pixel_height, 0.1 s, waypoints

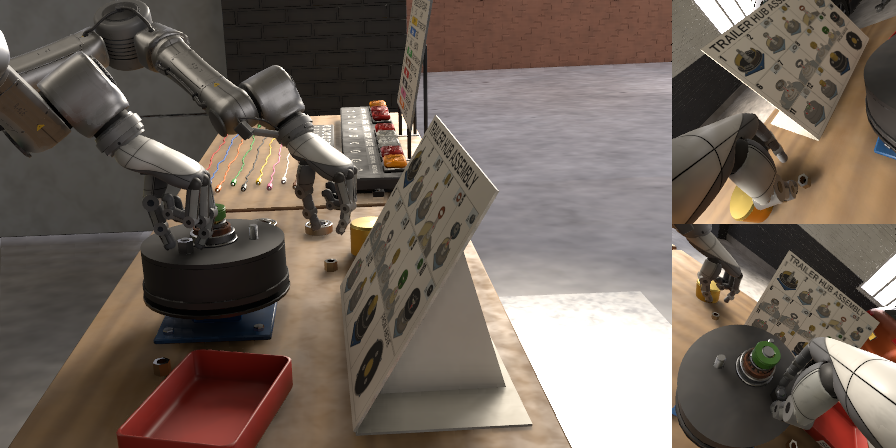R -218 346 1059, -1 100 1, 100 1 -8, 12, tips 15 32 134, 17 72 135, 7 47 73, -11 43 65. L -31 408 1291, 0 100 -1, -87 0 50, 17, tips 15 -27 134, 16 -74 135, 7 -47 80, -11 -43 71. Base. Camera 487, -1 30 95, 100 4 0

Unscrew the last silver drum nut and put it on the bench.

R183238140498559500502t500499500i500500500m500499505r500500505 L327223079500501500501t500500500i500500500m500500500r500500500 B500501500
